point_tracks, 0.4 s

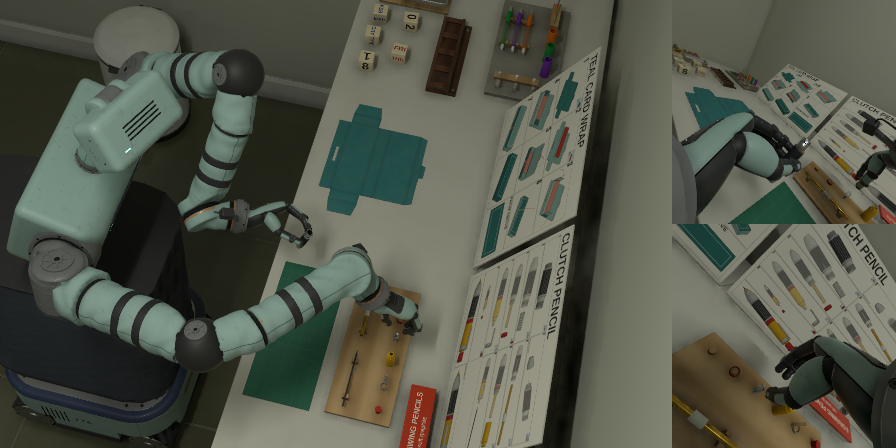R 117 188 1899, -2 54 84, 97 22 -11, 22, tips 12 22 104, 18 56 106, 3 56 105. L -63 24 1945, 74 66 -9, -63 65 -43, 10, tips 13 -27 105, 18 -50 105, 3 -49 104. Base. Camera 1777, 2 -53 -84
0: (402.2, 292.5, 1.798)
1: (386.3, 320.4, 1.901)
2: (407.8, 325.6, 1.896)
3: (0.012, 0.022, 0.104)
4: (0.018, 0.056, 0.106)
5: (0.003, 0.056, 0.105)
10: (256.5, 194.5, 1.956)
11: (297.4, 240.5, 1.939)
12: (307.3, 230.4, 1.951)
13: (0.013, -0.027, 0.105)
14: (0.018, -0.050, 0.105)
15: (0.003, -0.049, 0.104)
base: (0.000, 0.000, 0.000)

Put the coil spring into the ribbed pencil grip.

0: (402.2, 292.6, 1.798)
1: (386.2, 320.5, 1.901)
2: (407.9, 325.7, 1.896)
3: (0.012, 0.022, 0.105)
5: (0.003, 0.056, 0.104)
10: (256.9, 193.9, 1.956)
11: (299.5, 238.2, 1.941)
12: (306.1, 231.5, 1.949)
13: (0.013, -0.049, 0.096)
14: (0.017, -0.038, 0.100)
15: (0.004, -0.039, 0.100)
